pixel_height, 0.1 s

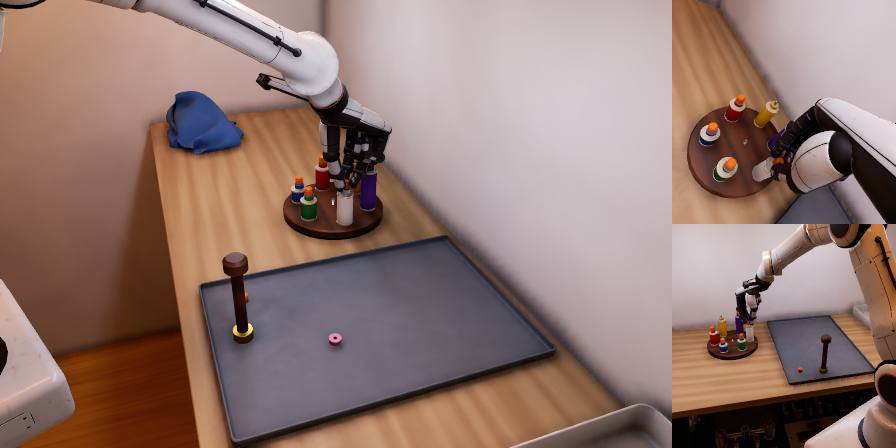R 23 480 940, -1 100 -1, 62 1 79, 5, tips 22 52 177, 35 79 178, 9 77 177, -14 61 80, -31 60 73. Base. Camera 603, 0 53 85, 100 -1 0

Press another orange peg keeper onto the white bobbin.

R345177124500500500501t500499499i500501500m500501499r500500500l501499500 B500500500
